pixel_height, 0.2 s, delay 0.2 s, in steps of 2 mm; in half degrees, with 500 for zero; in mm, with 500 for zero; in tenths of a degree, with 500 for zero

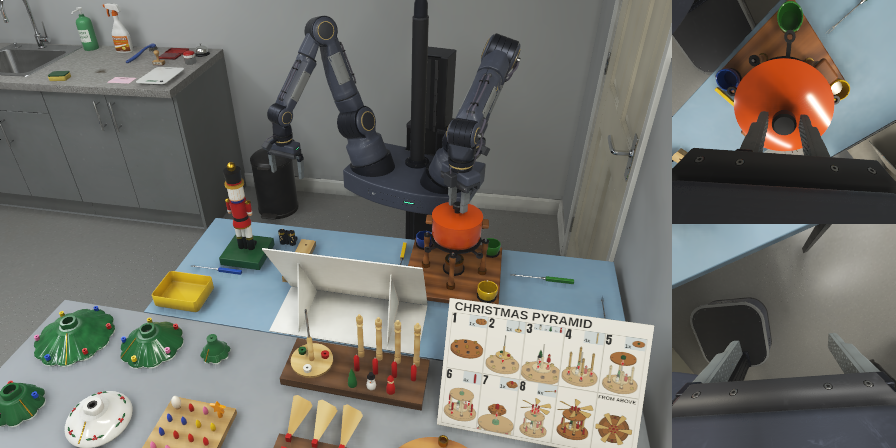R -239 1011 1780, 0 100 0, -86 0 50, 110. L 292 894 1335, 0 100 0, 49 0 -87, 38. Base. Camera 1902, -4 58 82, 100 6 0

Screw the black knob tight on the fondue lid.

R287171446 L457203504500397501500 B500500500
